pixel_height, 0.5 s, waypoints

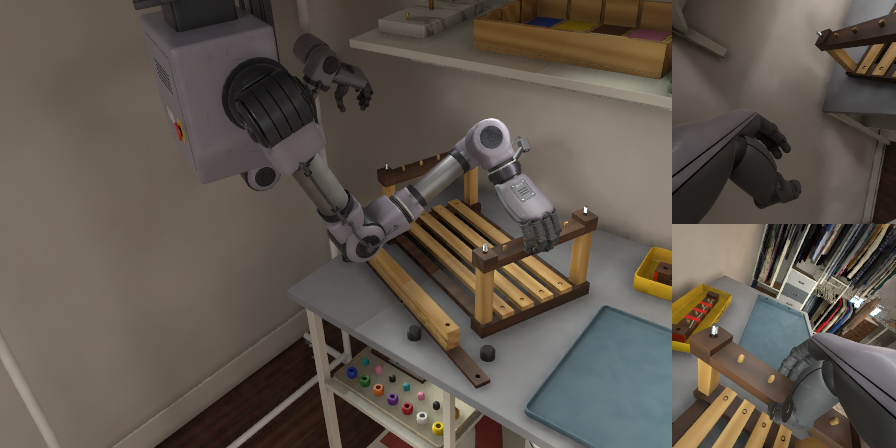R 326 734 1035, 14 99 6, 48 -1 -88, 35, tips 15 22 124, 23 73 125, 5 72 125, -13 71 122, -33 69 110. L -23 652 1608, -9 93 36, -97 0 -24, 39, tips 15 -20 124, 23 -73 126, 5 -74 125, -13 -73 121, -34 -74 110. Base. Camera 924, -6 54 84, 99 11 0

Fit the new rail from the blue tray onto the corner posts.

R537236190500501500485t502519495i499490498m500494498r500497499l500498500 L352105273500500500501t500500500i500500500m500500500r500500500l500500500 B500500500
